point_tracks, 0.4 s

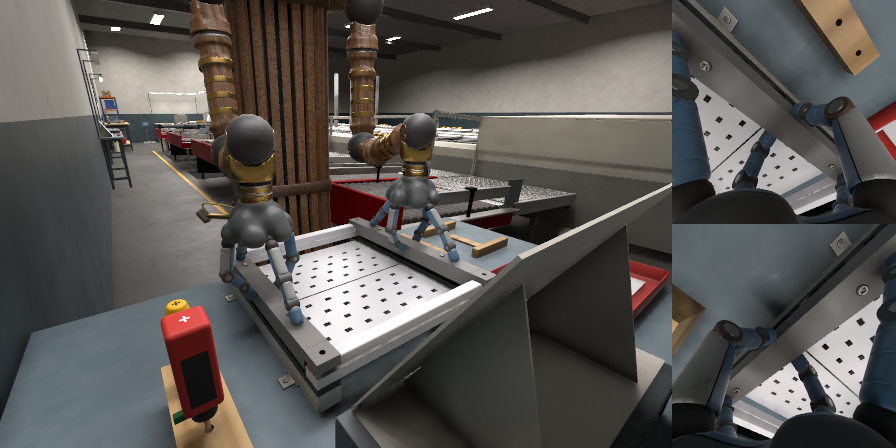R -141 125 619, 1 94 34, 83 -19 53, 33, tips 0 -27 178, 140 0 162, 0 26 178, -139 0 163. L 190 49 831, -1 94 34, 83 -18 53, 34, tips 0 26 178, 140 0 163, 0 -27 179, -142 0 160. Base. Camera 420, 0 -94 -33
0: (257.9, 229.5, 0.579)
1: (250.1, 290.5, 0.605)
2: (275.8, 282.4, 0.633)
3: (0.000, -0.027, 0.178)
4: (0.140, 0.000, 0.162)
5: (0.000, 0.026, 0.178)
6: (-0.139, 0.000, 0.163)
10: (410.8, 197.5, 0.791)
11: (413.8, 239.3, 0.845)
12: (399.5, 243.6, 0.817)
13: (0.000, 0.026, 0.178)
14: (0.140, 0.000, 0.163)
15: (0.000, -0.027, 0.179)
16: (-0.142, 0.000, 0.160)
base: (0.000, 0.000, 0.000)

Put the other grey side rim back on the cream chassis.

0: (257.9, 229.3, 0.578)
1: (253.8, 289.2, 0.608)
2: (272.5, 283.3, 0.629)
3: (0.000, -0.005, 0.165)
4: (0.133, 0.000, 0.168)
5: (0.000, -0.006, 0.158)
6: (-0.132, 0.000, 0.168)
10: (410.7, 198.2, 0.791)
11: (411.8, 240.6, 0.842)
12: (401.4, 243.7, 0.821)
13: (0.000, 0.003, 0.165)
14: (0.132, 0.000, 0.169)
15: (0.000, 0.006, 0.158)
16: (-0.135, 0.000, 0.166)
